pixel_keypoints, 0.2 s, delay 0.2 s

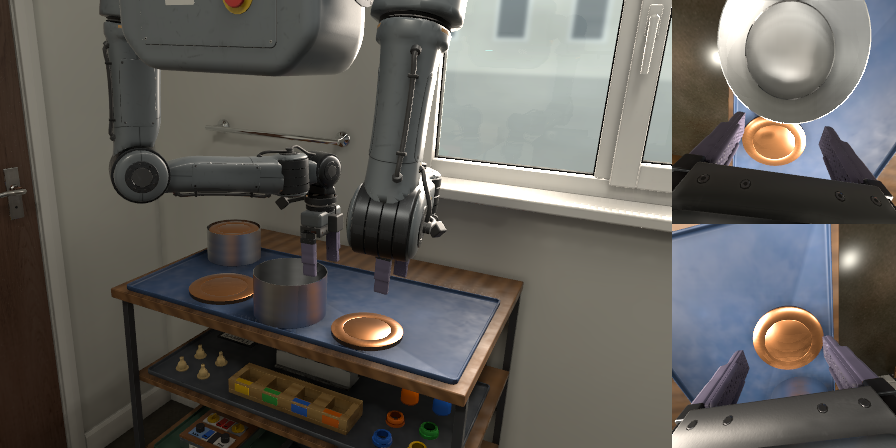R 114 112 1131, -8 95 32, -46 25 -85, 94. L -31 85 1203, 1 96 28, 46 -25 85, 94. Base. Camera 576, 3 -96 -29

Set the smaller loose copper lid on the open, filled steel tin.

R573546501576611500556643500 L497522499509586500485615499 B500500500
